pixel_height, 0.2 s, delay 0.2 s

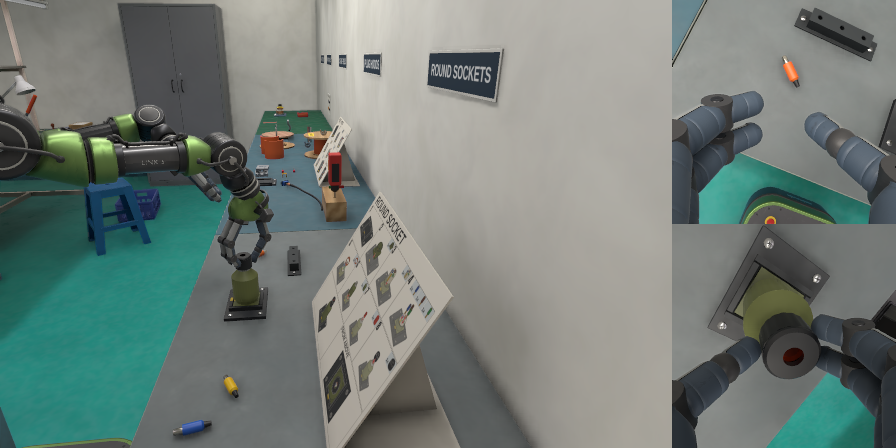R -203 411 834, -14 98 -14, -69 -19 -70, 33, tips 0 -24 145, 12 26 147, -12 26 147. L -323 341 1064, 53 83 17, 41 -7 -91, 27, tips 0 22 145, 12 -22 147, -12 -21 147. Base. Camera 531, 0 37 93, 100 0 0

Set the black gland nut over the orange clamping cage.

R243256119500434501512t500493500i500505500m500505500 L214194190500500500501t500501500i500499500m500500500 B500500500
